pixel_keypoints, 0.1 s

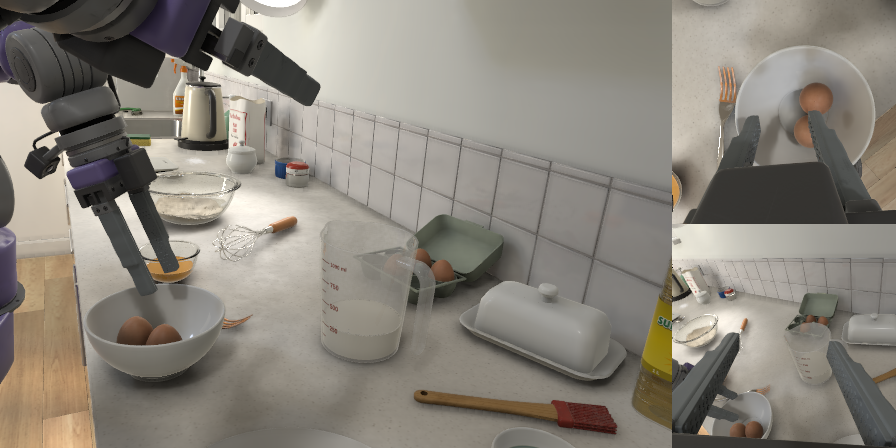R -59 -111 365, 29 0 96, 84 49 -25, 80. L -201 54 601, 31 90 31, -18 37 -91, 44. Camera 359, 6 -95 -31

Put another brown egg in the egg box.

R298148500 L256439475283613472319573472
